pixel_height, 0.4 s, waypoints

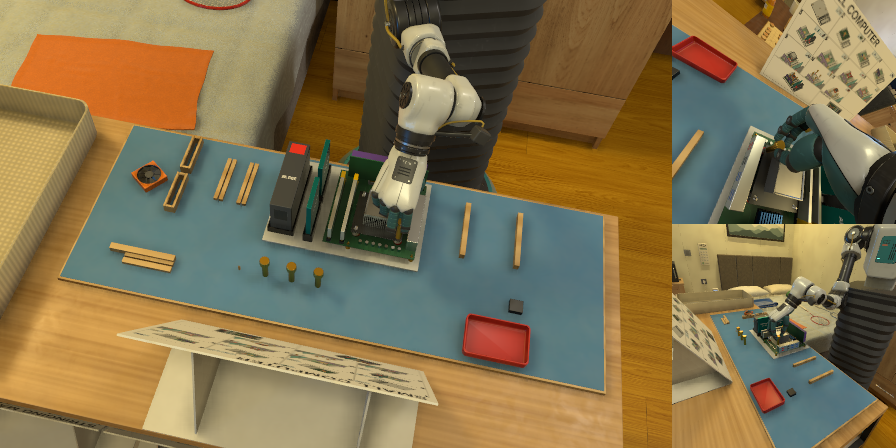R 164 1016 688, 1 100 0, -33 0 -94, 7, tips 14 35 124, 25 59 125, 5 57 125, -10 42 56, -22 41 51. Base. Camera 1113, 4 83 55, 100 -5 0

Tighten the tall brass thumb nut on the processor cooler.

R401220099500530501493t505524490i497487495m500490495r499501499l500500500 B500500500
